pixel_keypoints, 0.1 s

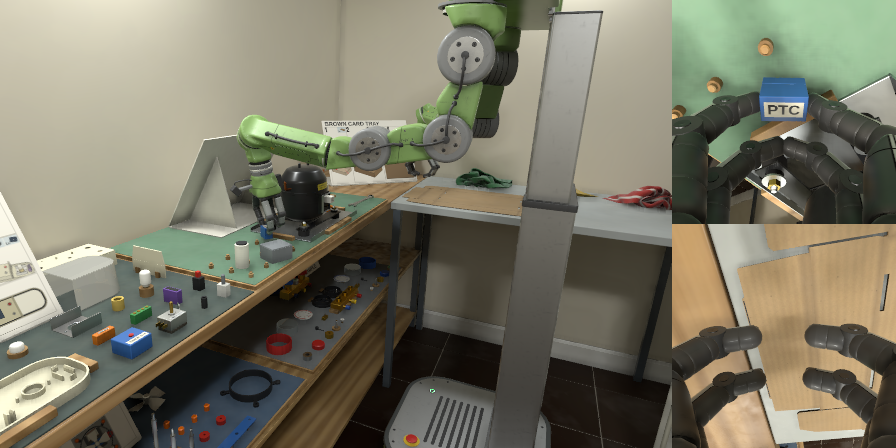R 355 -195 1920, -4 96 26, 85 17 -50, 28, tips 18 -22 130, 18 22 130, -18 22 131, -18 -22 131. L -173 5 1252, 12 92 38, -49 -27 83, 28, tips 18 21 146, 18 -22 146, -18 -5 141, -18 6 141. Base. Camera 1248, 2 -96 -29

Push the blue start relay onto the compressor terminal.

R586386500577428502590430498t500500500i500500501m500500500 L440433490443494487447499496t500478491i500532487m500512494r500488494 B500500500
